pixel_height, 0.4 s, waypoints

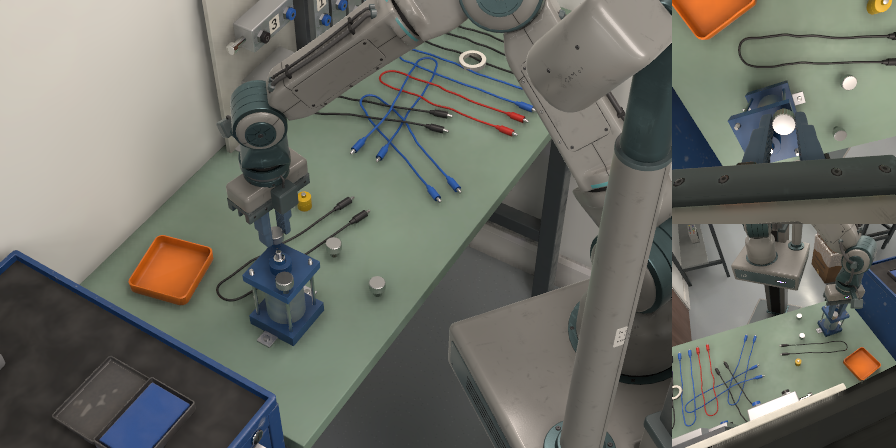R -145 1188 1075, 0 100 0, 73 0 69, 23. Base. Camera 1336, -4 74 67, 100 5 0

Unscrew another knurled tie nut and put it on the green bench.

R273230148499385500477 B500500500
